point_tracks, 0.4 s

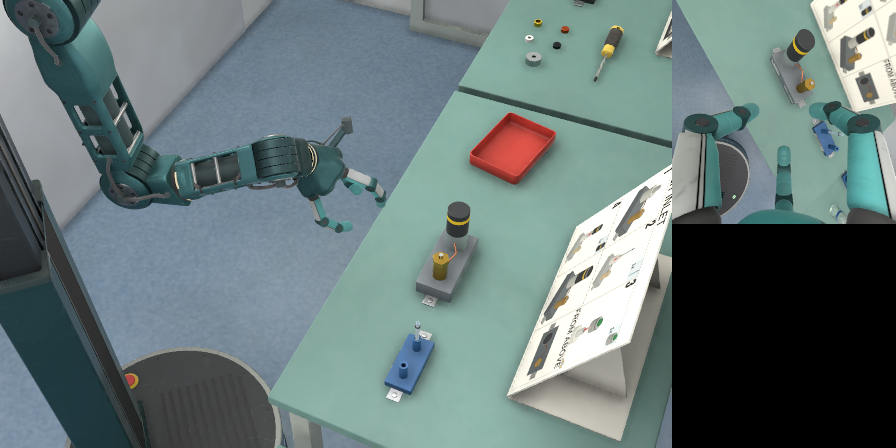R 42 -35 1477, 63 49 60, 16 67 -72, 68, tips 0 -42 153, 37 21 153, -37 21 153. Base. Camera 1272, -5 -66 -75
0: (315.0, 167.2, 1.405)
1: (354.3, 187.4, 1.509)
2: (363.3, 220.1, 1.446)
3: (0.000, -0.042, 0.153)
4: (0.037, 0.021, 0.153)
5: (-0.037, 0.021, 0.153)
base: (0.000, 0.000, 0.000)

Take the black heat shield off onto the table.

0: (317.5, 167.3, 1.407)
1: (356.3, 187.5, 1.511)
2: (365.5, 220.4, 1.447)
base: (0.073, 0.000, -0.001)
